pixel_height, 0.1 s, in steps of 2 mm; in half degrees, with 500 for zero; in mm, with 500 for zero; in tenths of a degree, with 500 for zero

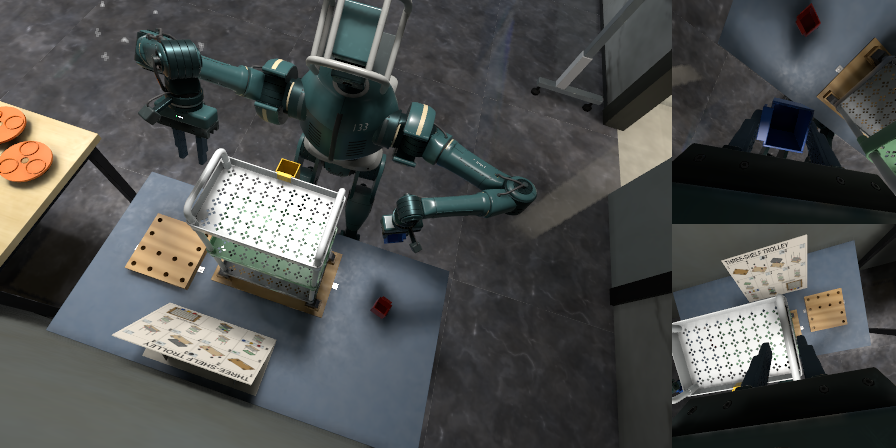R -252 655 451, -9 94 -32, -95 1 30, 36. L 287 959 412, 9 99 10, -99 10 -11, 58. Base. Camera 1949, 9 91 41, 99 -10 0

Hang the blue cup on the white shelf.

R192154647500500500500 L386219519510525507490
